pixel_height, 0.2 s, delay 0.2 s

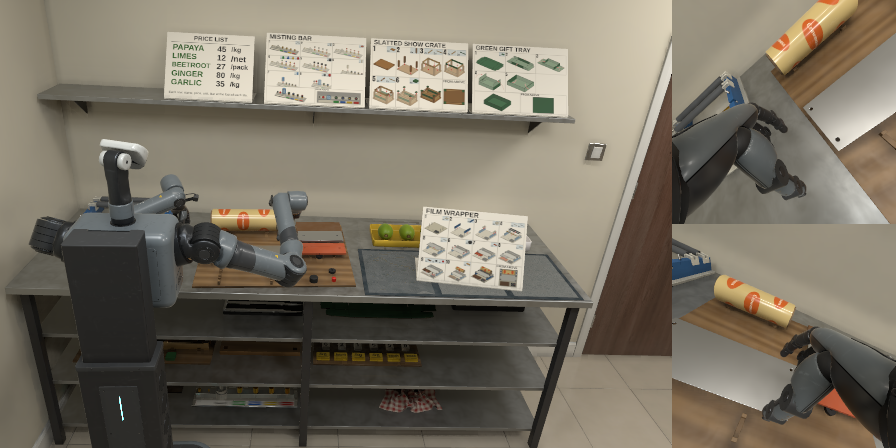R -172 979 1937, -28 96 -3, -1 2 100, 52, tips 17 0 123, 28 93 125, 6 44 75, -13 40 66. L -556 984 1903, 2 96 -26, 7 -26 -96, 52, tips 17 0 124, 28 -93 125, 6 -44 75, -13 -40 66. Base. Camera 1131, 2 43 90, 100 -6 0

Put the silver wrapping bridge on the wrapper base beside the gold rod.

R284232141500501500501t500500500i500500500m500500500r500500500 L188230144500494500501t500500500i500500500m500499500r500500500 B500500500
